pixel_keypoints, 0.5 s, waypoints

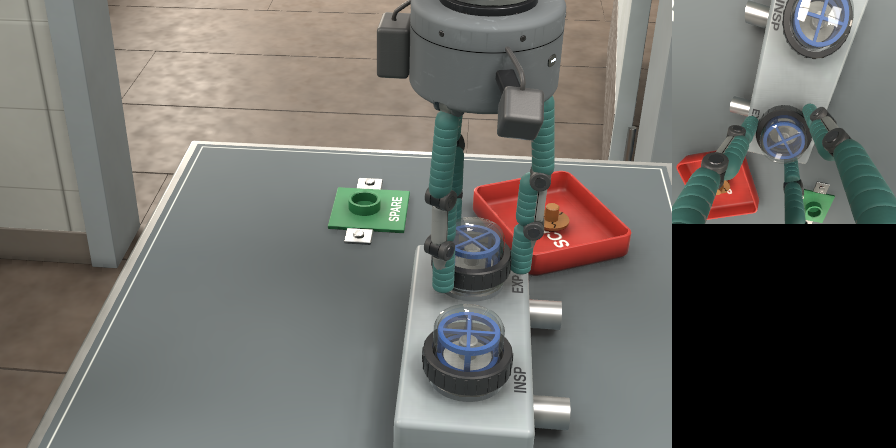R 102 20 766, 2 84 54, -65 42 -63, 57. Camera 505, -2 -84 -54

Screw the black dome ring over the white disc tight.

R642324500677531475589546527
